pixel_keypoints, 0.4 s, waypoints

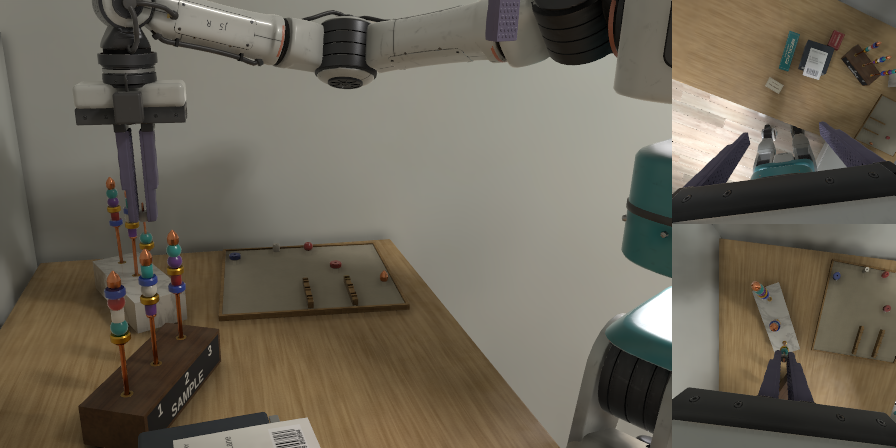R -253 -17 855, 0 95 32, 99 -5 15, 11. L 162 -123 404, 0 95 32, -66 -24 71, 128. Base. Camera 416, 0 -95 -32

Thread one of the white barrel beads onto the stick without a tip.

R301364508292499506327496508 B500500500
